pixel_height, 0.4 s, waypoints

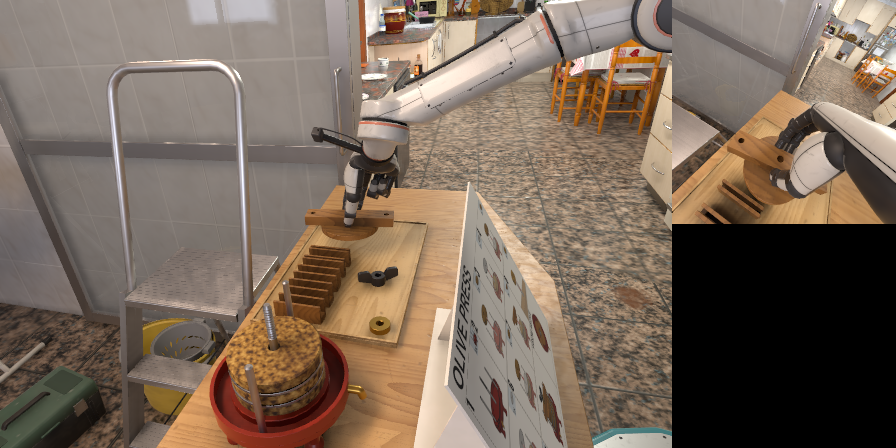R 1 454 900, -26 96 4, 15 0 99, 34, tips 21 37 176, 34 92 178, 9 92 178, -14 59 80, -31 60 73. Base. Camera 555, -3 47 88, 100 7 0

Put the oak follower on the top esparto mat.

R341196170500464500485t503532490i498484496m499483494r499502499l500500500 B500500500
